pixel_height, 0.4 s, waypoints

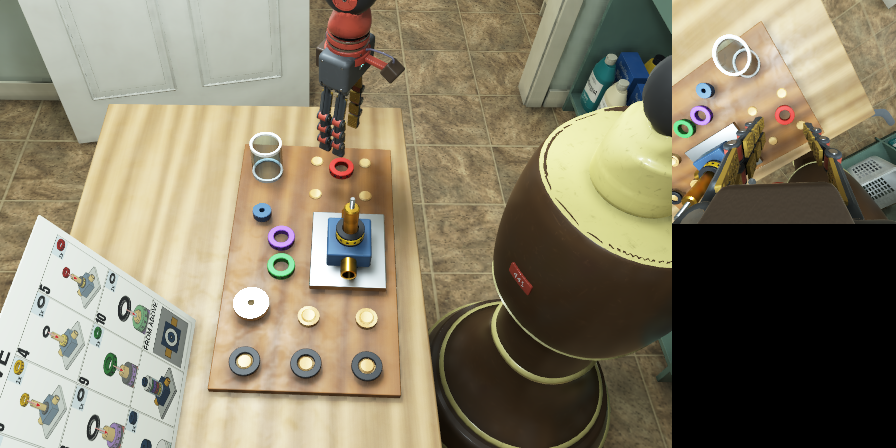R 39 746 762, 1 100 0, 50 0 86, 62. Camera 864, 3 80 60, 100 -4 0

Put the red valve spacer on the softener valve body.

R341157046500500500500
